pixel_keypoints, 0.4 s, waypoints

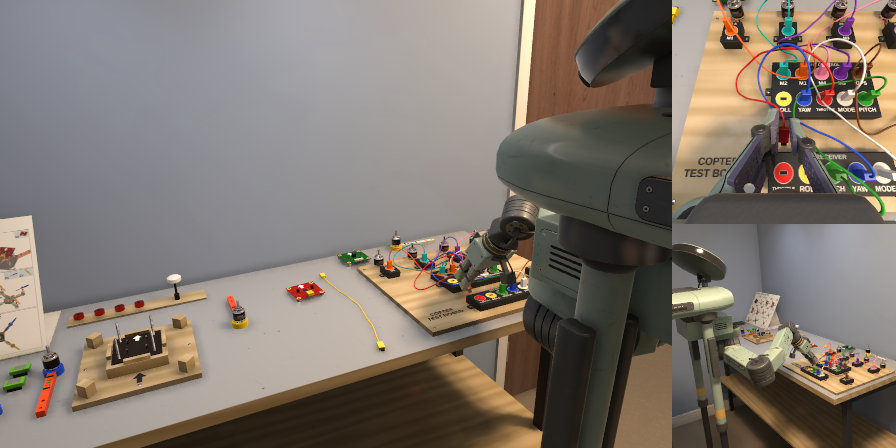R 313 129 1095, -19 58 79, 93 -16 34, 13. Base. Camera 539, -5 -95 -31

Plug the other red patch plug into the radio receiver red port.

R654546497626588498635584496 B500500500
